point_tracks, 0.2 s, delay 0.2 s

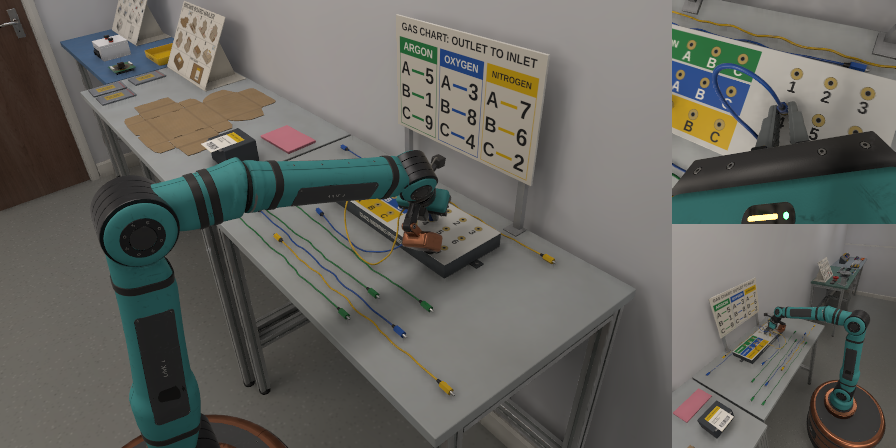R 227 -22 1350, 32 34 88, 90 18 -39, 13. Base. Camera 1717, -8 -81 -57
0: (420.6, 194.3, 1.244)
1: (423.0, 212.6, 1.357)
2: (436.4, 215.0, 1.344)
base: (0.000, 0.000, 0.000)

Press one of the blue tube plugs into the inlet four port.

0: (420.6, 193.6, 1.243)
1: (420.3, 211.6, 1.358)
2: (439.0, 215.0, 1.340)
